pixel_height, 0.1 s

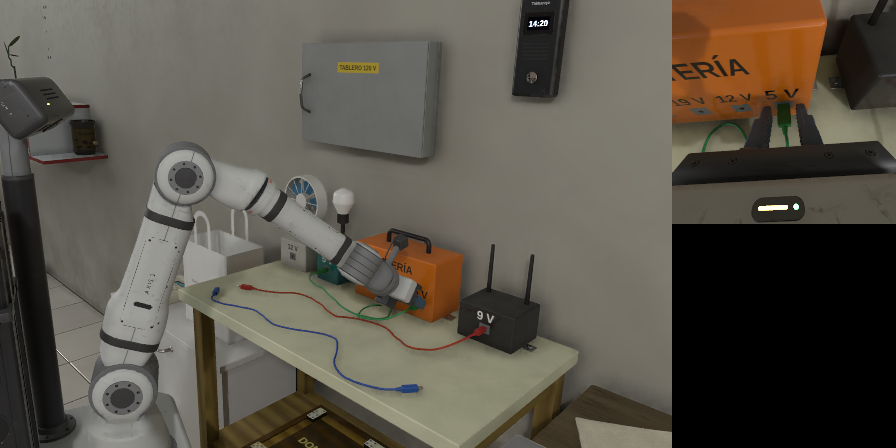R 183 499 1156, 58 59 57, 70 -1 -71, 29. Camera 551, 1 27 96, 100 -2 0

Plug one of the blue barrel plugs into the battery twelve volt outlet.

R410295071500502499500
